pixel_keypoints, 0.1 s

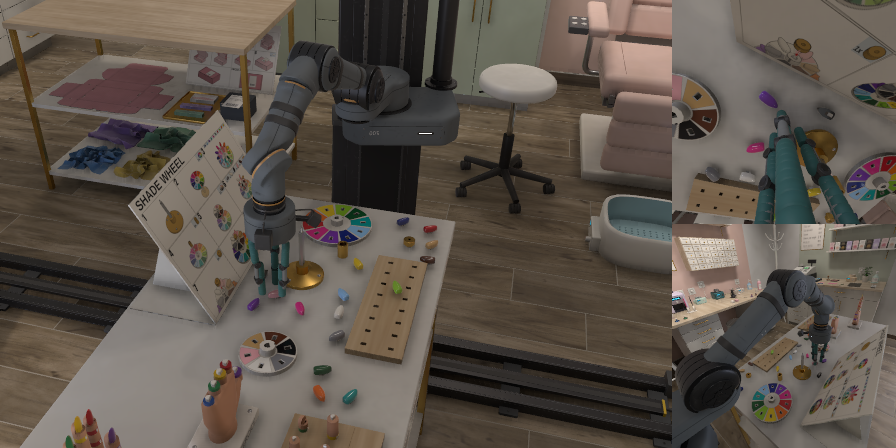R -131 129 1482, -1 82 57, -80 -35 49, 33. Base. Camera 985, 1 -82 -57

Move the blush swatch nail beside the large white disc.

R434528504446604504427589504 B500500500
